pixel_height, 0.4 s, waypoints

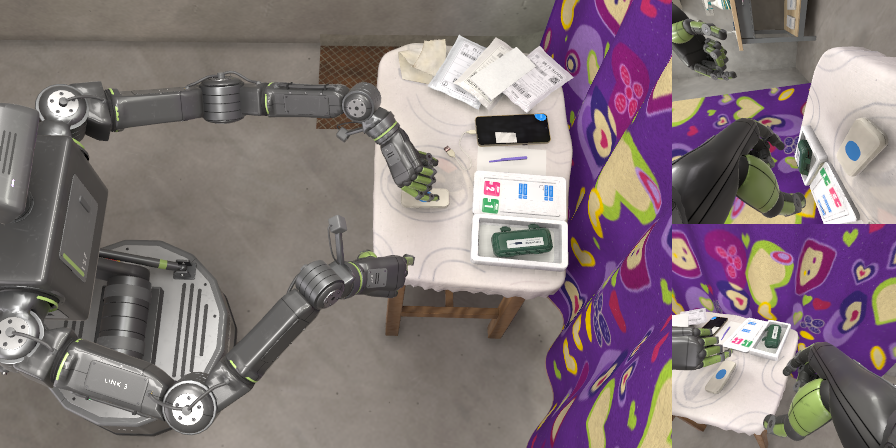R 49 1428 519, 7 84 54, 99 -1 -12, 39, tips 15 10 125, 15 83 126, 6 44 74, -10 40 66, -21 39 59. L 149 1492 709, 80 60 -3, 2 1 100, 43, tips 15 -7 124, 15 -87 126, 6 -44 74, -10 -40 66, -21 -39 59. Camera 1610, -3 92 38, 100 3 0

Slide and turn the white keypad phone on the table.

R385269102500500500499t501500499i501500499m500500500r500500500l500500500 L429195032500500500501t500500500i501500500m500500500r500500500l500500499
